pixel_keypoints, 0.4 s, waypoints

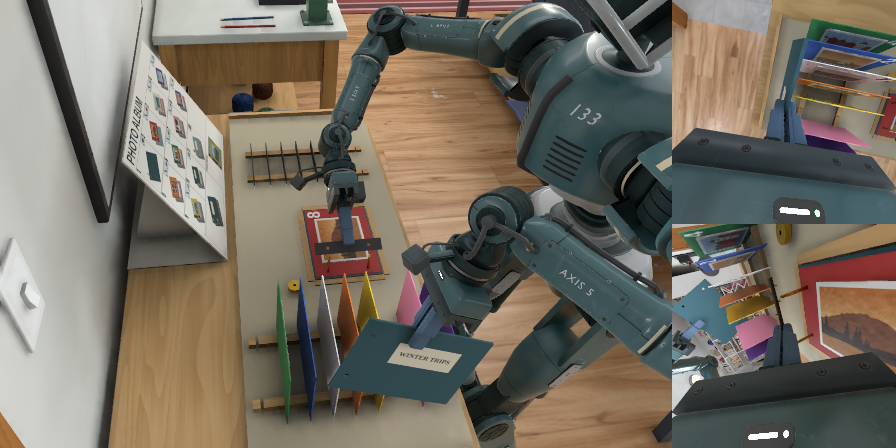R 23 30 1131, 12 95 -30, -12 31 94, 1. L 109 150 785, -40 77 50, -16 -59 79, 3. Base. Camera 884, 5 -72 -70

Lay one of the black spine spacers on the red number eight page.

R505449500514533503512537498 L625568500579658498582674502
